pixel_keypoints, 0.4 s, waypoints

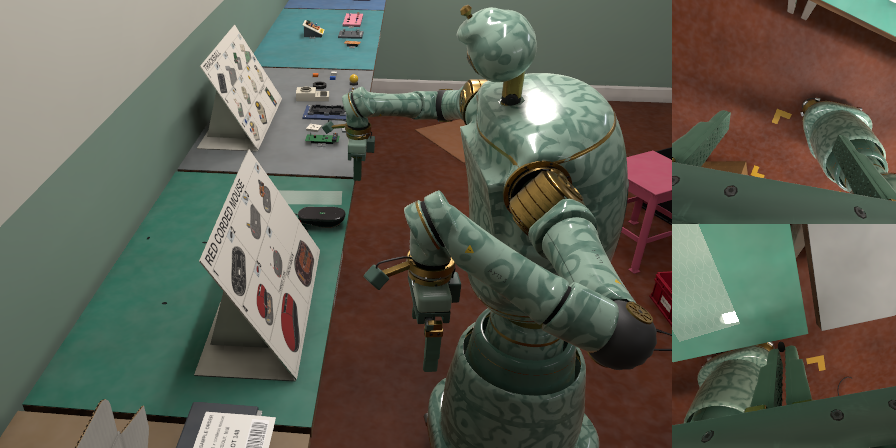R 59 -135 1846, 0 83 55, 9 -55 83, 6. L 138 175 1043, 1 85 53, -4 -53 84, 110. Base. Camera 903, -1 -85 -53

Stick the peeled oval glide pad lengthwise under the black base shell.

R516361460517426459518417464 L592574500
